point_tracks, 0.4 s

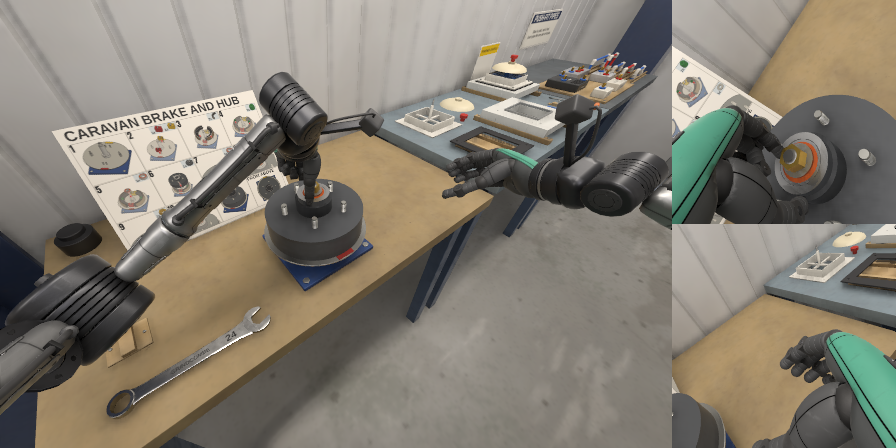R 220 -83 489, -75 21 62, 39 -63 67, 75, tips 15 2 125, 21 91 125, 4 92 126, -12 92 122, -28 93 108. L -55 -68 515, -3 71 70, 14 70 -70, 26, tips 15 -19 124, 13 -78 125, 7 -43 74, -10 -40 66, -22 -39 59. Base. Head 0 36. Camera 485, 0 -72 -69
0: (529.4, 155.3, 0.414)
1: (449.3, 192.5, 0.457)
2: (453.6, 166.6, 0.521)
3: (0.015, 0.002, 0.125)
4: (0.021, 0.091, 0.125)
5: (0.004, 0.092, 0.126)
6: (-0.012, 0.092, 0.122)
7: (-0.028, 0.093, 0.108)
10: (304.1, 130.2, 0.430)
11: (308.3, 195.8, 0.498)
12: (306.7, 181.6, 0.531)
13: (0.015, -0.019, 0.124)
14: (0.013, -0.078, 0.125)
15: (0.007, -0.043, 0.074)
16: (-0.010, -0.040, 0.066)
17: (-0.022, -0.039, 0.059)
base: (0.000, 0.000, 0.000)
head: (-0.001, 0.620)

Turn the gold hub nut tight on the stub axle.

0: (530.1, 155.4, 0.414)
1: (450.0, 192.6, 0.457)
2: (454.1, 166.7, 0.521)
4: (0.022, 0.092, 0.125)
6: (-0.012, 0.093, 0.122)
10: (320.2, 134.4, 0.422)
11: (322.1, 200.4, 0.490)
12: (319.8, 185.7, 0.523)
13: (0.015, -0.020, 0.124)
14: (0.015, -0.077, 0.126)
15: (0.007, -0.044, 0.074)
17: (-0.021, -0.039, 0.059)
base: (0.000, 0.000, -0.001)
